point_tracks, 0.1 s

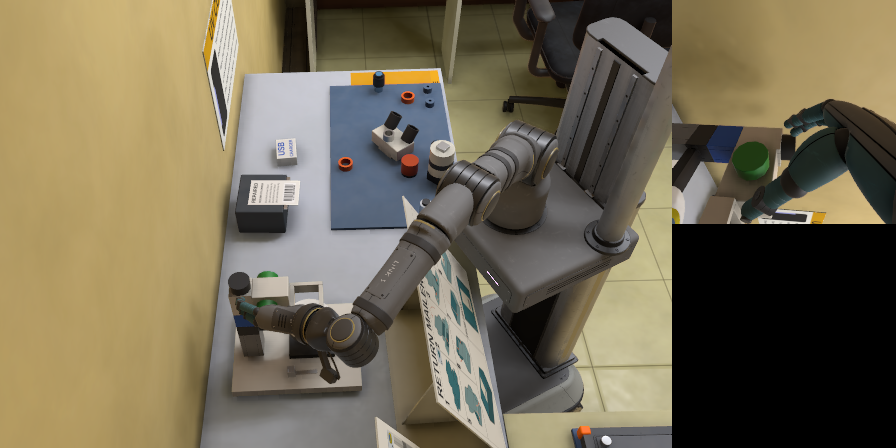R -114 148 1177, -18 -11 98, -97 -16 -19, 81, tips 12 -11 103, 17 89 104, 4 89 106. Base. Camera 1225, -3 -64 -76
0: (275.2, 326.9, 1.060)
1: (297.3, 313.1, 1.187)
2: (239.5, 305.1, 1.167)
3: (0.012, -0.011, 0.103)
4: (0.017, 0.089, 0.104)
5: (0.004, 0.089, 0.106)
base: (0.000, 0.000, 0.000)

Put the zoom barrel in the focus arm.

0: (274.3, 319.6, 1.052)
1: (296.3, 305.9, 1.178)
2: (240.6, 298.0, 1.161)
3: (0.012, -0.006, 0.104)
4: (0.017, 0.082, 0.105)
5: (0.004, 0.085, 0.105)
